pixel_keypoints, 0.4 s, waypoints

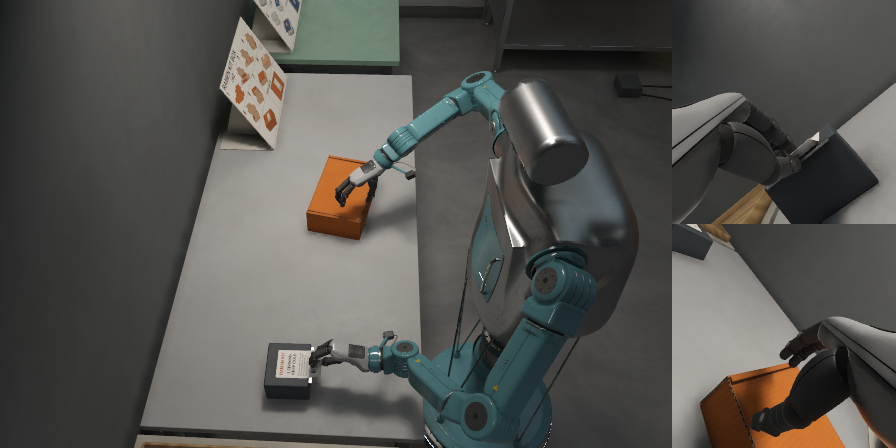R 58 -69 1840, -20 71 68, -91 12 -40, 71, tips 15 4 125, 21 90 125, 4 90 125. L -47 340 1553, -73 42 54, 68 50 53, 0, tips 15 -40 124, 21 -53 125, 4 -54 124. Base. Camera 1485, -2 -65 -76

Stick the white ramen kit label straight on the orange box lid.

R528417500533461501504466499t500501500i500499500m500499500 L524663472490689473483684473t501491497i499509497m500503499 B500500500
